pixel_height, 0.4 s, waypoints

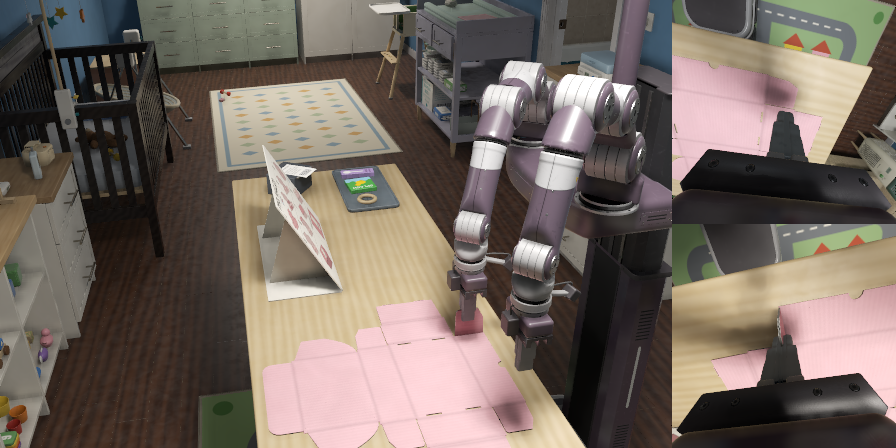R 263 900 1253, 1 100 0, 17 0 -99, 2. L 317 820 982, 0 100 0, 18 0 -98, 0. Base. Camera 961, -2 47 89, 100 4 0

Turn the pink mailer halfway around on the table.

R457299063499446500498 L523362141 B500500500
